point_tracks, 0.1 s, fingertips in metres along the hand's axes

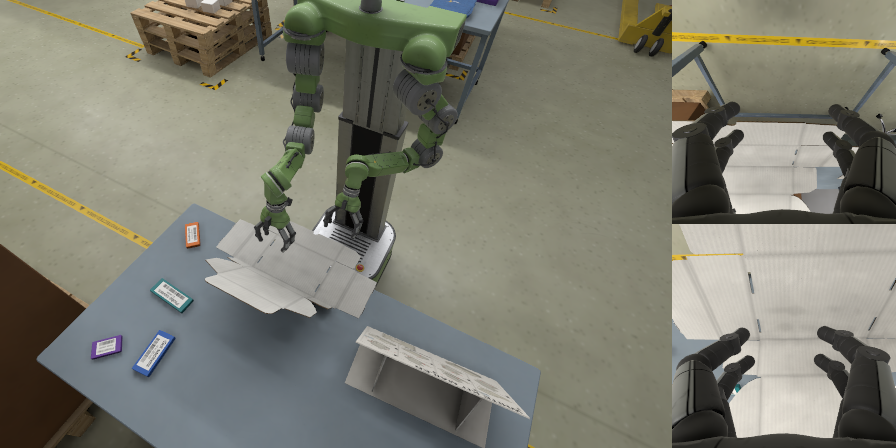R -212 57 1244, -13 74 66, 89 38 -25, 75, tips 19 -46 146, 18 45 146, -18 45 146, -18 -45 146. L 21 15 1384, -21 84 50, 89 38 -26, 99, tips 18 58 147, 18 -58 147, -18 -58 147, -18 57 147. Base. Camera 1959, 2 -59 -80
0: (274.5, 213.4, 1.165)
1: (262.3, 234.1, 1.256)
2: (285.5, 245.0, 1.232)
3 thumb: (0.019, -0.046, 0.146)
4 index: (0.018, 0.045, 0.146)
5 middle: (-0.018, 0.045, 0.146)
6 ring: (-0.018, -0.045, 0.146)
10: (347.6, 199.7, 1.323)
11: (354.5, 232.8, 1.368)
12: (326.9, 220.9, 1.399)
13 thumb: (0.018, 0.058, 0.147)
14 index: (0.018, -0.058, 0.147)
15 middle: (-0.018, -0.058, 0.147)
16 ring: (-0.018, 0.057, 0.147)
base: (0.000, 0.000, 0.000)

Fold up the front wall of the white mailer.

0: (276.2, 227.3, 1.174)
1: (264.2, 246.9, 1.266)
2: (287.3, 257.9, 1.242)
4 index: (0.018, 0.046, 0.146)
10: (347.1, 206.2, 1.359)
11: (353.6, 238.3, 1.404)
12: (326.7, 226.5, 1.434)
16 ring: (-0.018, 0.058, 0.147)
